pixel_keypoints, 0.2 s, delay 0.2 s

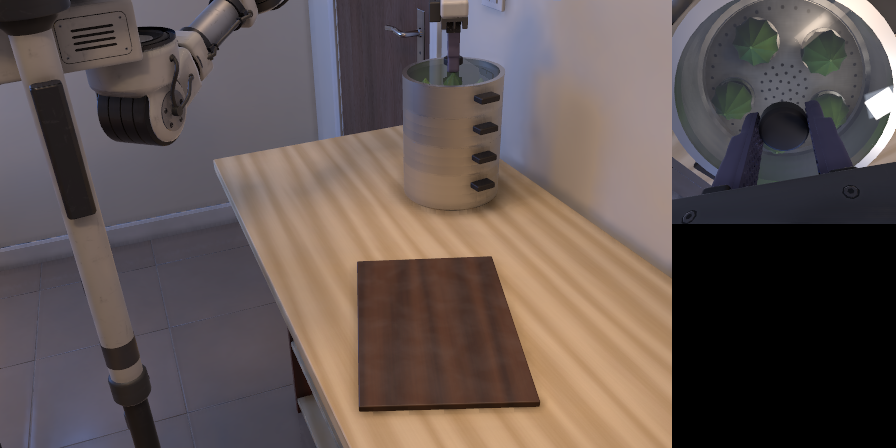R 220 -304 1299, 7 87 48, -13 49 -86, 35. Base. Camera 644, -6 -87 -48

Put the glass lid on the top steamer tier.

R616160500615250506616266495 B500500500
